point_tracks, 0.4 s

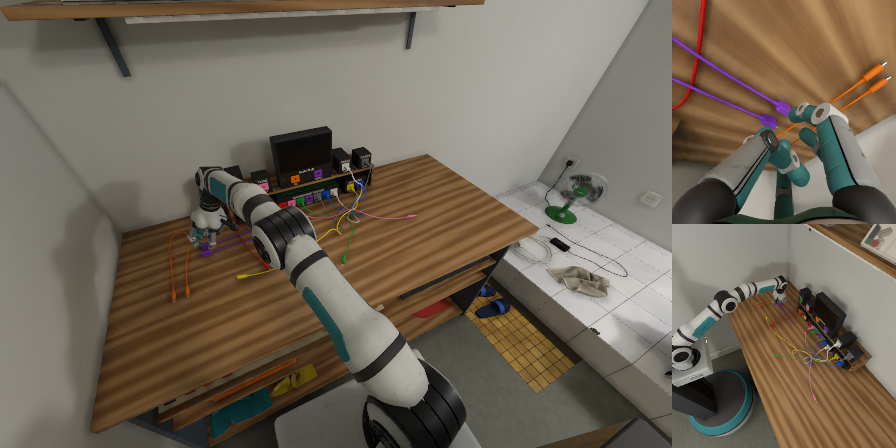R -446 57 909, -33 75 57, -91 -8 -41, 40, tips 0 28 100, 21 -7 147, 17 23 147, -17 23 147, -21 -7 147. Base. Camera 735, 0 -73 -68
0: (208.6, 212.6, 0.841)
1: (216.3, 239.8, 0.922)
2: (197.1, 238.9, 0.897)
3: (0.000, 0.028, 0.100)
4: (0.021, -0.007, 0.147)
5: (0.017, 0.023, 0.147)
6: (-0.017, 0.023, 0.147)
7: (-0.021, -0.007, 0.147)
base: (0.000, 0.000, 0.000)

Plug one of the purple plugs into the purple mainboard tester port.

0: (209.2, 213.3, 0.846)
1: (216.6, 240.2, 0.927)
2: (197.5, 239.2, 0.901)
3: (0.000, 0.028, 0.099)
